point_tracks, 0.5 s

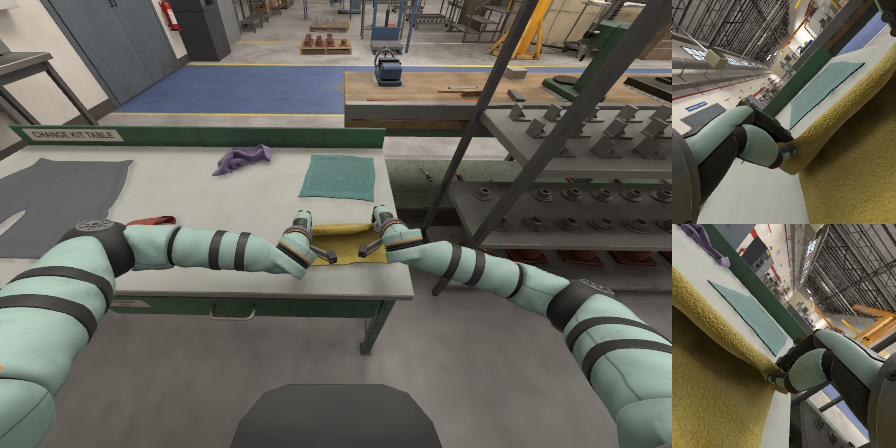R 114 0 646, -2 27 96, -5 -96 27, 2, tips 15 30 105, 18 45 106, 4 44 107. L -80 14 623, -2 26 96, 6 96 -26, 0, tips 14 -35 103, 19 -46 105, 6 -45 104. Base. Head 0 42. Camera 752, 0 -65 -76
0: (384.5, 209.2, 0.531)
1: (375.0, 226.8, 0.643)
2: (374.2, 219.4, 0.649)
3: (0.015, 0.030, 0.105)
4: (0.018, 0.045, 0.106)
5: (0.004, 0.044, 0.107)
10: (301.0, 215.4, 0.507)
11: (306.4, 231.7, 0.620)
12: (306.2, 224.7, 0.625)
13: (0.014, -0.035, 0.103)
14: (0.019, -0.046, 0.105)
15: (0.006, -0.045, 0.104)
base: (0.000, 0.000, 0.000)
head: (0.001, 0.731)

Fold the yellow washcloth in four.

0: (387.6, 228.3, 0.526)
1: (376.6, 237.3, 0.643)
2: (375.9, 230.4, 0.646)
3: (0.018, 0.068, 0.082)
4: (0.015, 0.015, 0.089)
5: (0.005, 0.027, 0.096)
10: (303.1, 239.8, 0.500)
11: (307.7, 246.6, 0.617)
12: (307.3, 239.3, 0.620)
13: (0.018, -0.068, 0.082)
14: (0.015, -0.022, 0.091)
15: (0.005, -0.034, 0.098)
head: (-0.002, 0.731)
